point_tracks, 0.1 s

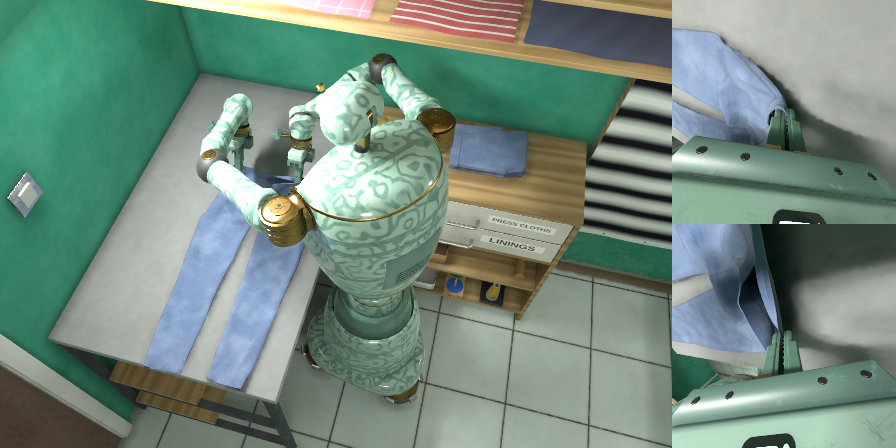R -122 -146 1797, -9 82 56, 25 -53 81, 3. L -322 -192 1835, -8 82 56, 26 -52 81, 2. Base. Camera 1501, -2 -54 -84
0: (299.5, 145.1, 1.730)
1: (296.5, 179.9, 1.788)
2: (298.7, 176.7, 1.807)
10: (237.7, 132.3, 1.768)
11: (239.6, 163.9, 1.844)
12: (236.9, 166.8, 1.826)
base: (0.000, 0.000, 0.000)

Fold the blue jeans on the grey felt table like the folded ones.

0: (302.0, 144.1, 1.758)
1: (298.8, 178.7, 1.814)
2: (300.6, 176.0, 1.831)
10: (241.3, 131.6, 1.795)
11: (242.5, 163.0, 1.870)
12: (239.9, 165.8, 1.851)
